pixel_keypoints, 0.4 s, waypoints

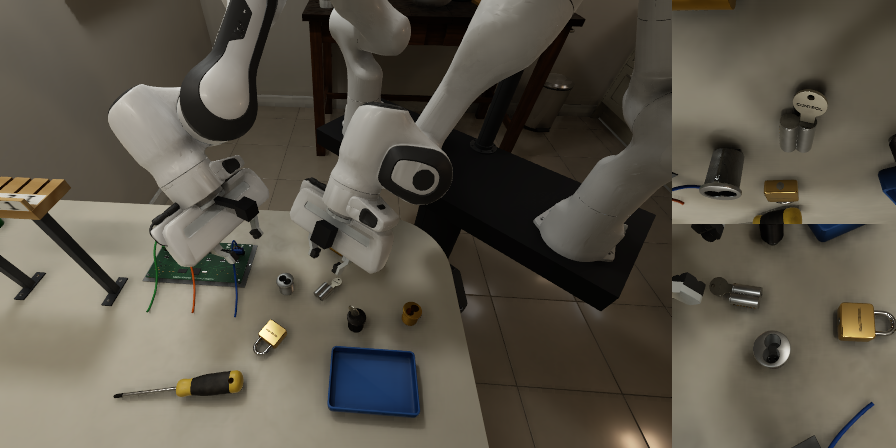R -168 36 568, 50 77 40, -51 63 -58, 52. L -18 65 580, -33 86 39, 77 48 -43, 44. Camera 1356, 0 -68 -74

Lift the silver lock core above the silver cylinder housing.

R364450503421511504394550504 L512508571504600564479572562
